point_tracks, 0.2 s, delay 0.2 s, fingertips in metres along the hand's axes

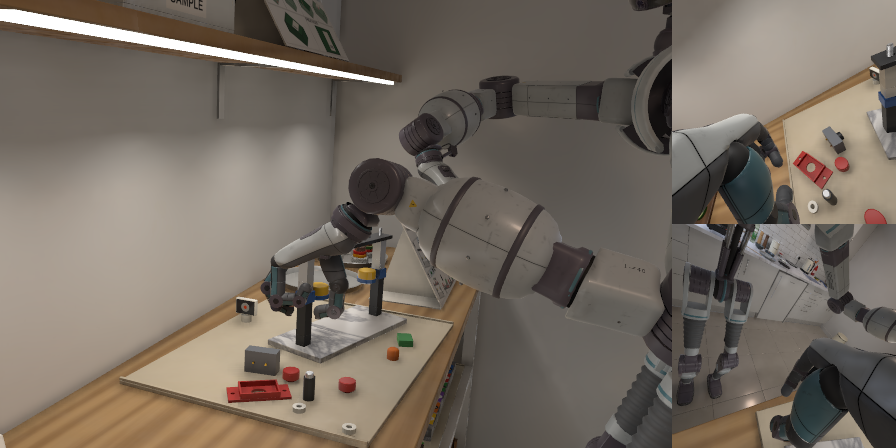R 265 23 1501, -6 98 19, 45 20 -87, 17, tips 22 32 153, 23 84 154, 9 54 92. L -52 150 1016, -5 98 20, 98 8 -17, 17, tips 24 -32 133, 26 -85 135, 9 -54 92. Base. Camera 1327, 5 -98 -19
0: (452.4, 182.0, 1.477)
1: (443.0, 230.9, 1.517)
2: (452.5, 234.3, 1.484)
3 thumb: (0.022, 0.032, 0.153)
4 index: (0.023, 0.084, 0.154)
5 middle: (0.009, 0.054, 0.092)
10: (305.2, 244.1, 0.992)
11: (313.5, 318.6, 1.013)
12: (291.1, 316.1, 1.019)
13 thumb: (0.024, -0.032, 0.133)
14 index: (0.026, -0.085, 0.135)
15 middle: (0.009, -0.054, 0.092)
base: (0.000, 0.000, 0.000)

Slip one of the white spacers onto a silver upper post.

0: (452.2, 181.9, 1.478)
1: (442.9, 230.9, 1.517)
2: (452.3, 234.2, 1.485)
4 index: (0.023, 0.085, 0.154)
10: (301.7, 303.0, 1.000)
11: (309.7, 376.1, 1.019)
12: (287.4, 373.5, 1.025)
